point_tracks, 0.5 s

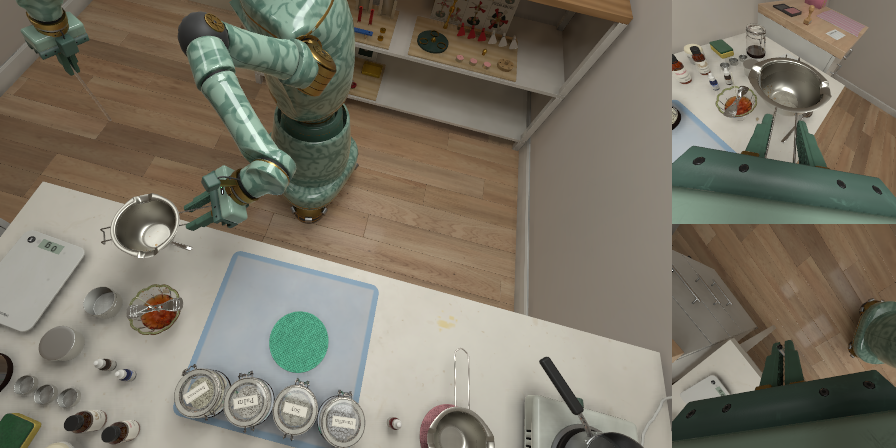R -653 -386 885, -30 38 88, 60 -64 48, 5. L -298 -16 743, -85 40 34, -26 -88 39, 33. Base. Camera 913, 9 -44 -89
0: (51.1, 25.1, 0.780)
1: (65.7, 69.0, 0.879)
2: (75.2, 64.7, 0.891)
10: (235.3, 190.4, 0.703)
11: (190.2, 204.4, 0.754)
12: (192.8, 226.7, 0.733)
base: (0.000, 0.000, 0.000)

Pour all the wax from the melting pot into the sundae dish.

0: (51.3, 25.2, 0.779)
1: (66.7, 68.7, 0.880)
2: (74.4, 65.2, 0.889)
10: (289.6, 223.4, 0.703)
11: (241.1, 240.5, 0.749)
12: (245.9, 259.3, 0.732)
